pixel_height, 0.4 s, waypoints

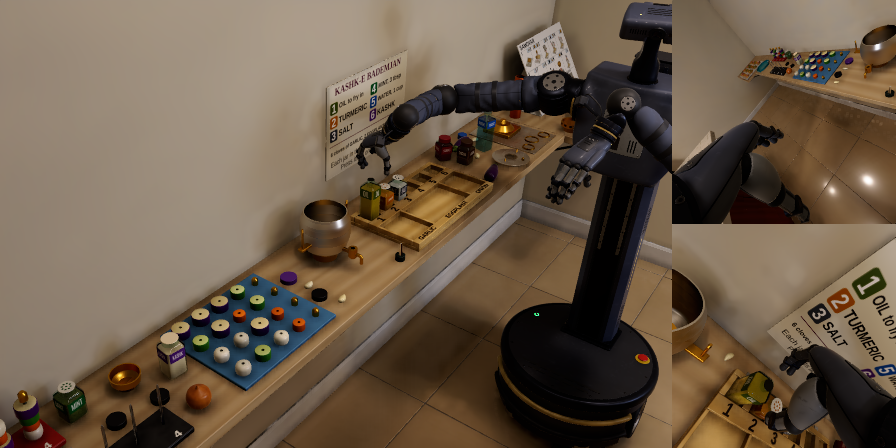R 126 993 1891, 11 98 14, -80 1 60, 63, tips 15 8 124, 23 86 126, 7 86 126, -10 40 66, -21 39 60. L 554 825 1472, 0 100 0, 86 0 52, 96, tips 15 12 123, 21 -106 124, 4 -106 125, -13 -107 122, -28 -104 102. Base. Camera 1192, 1 53 85, 100 -1 0

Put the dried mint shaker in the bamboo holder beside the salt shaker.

R374167198500500500501t500500500i500500500m500500500r500500500l500500500 L568188367500500500500 B574500500
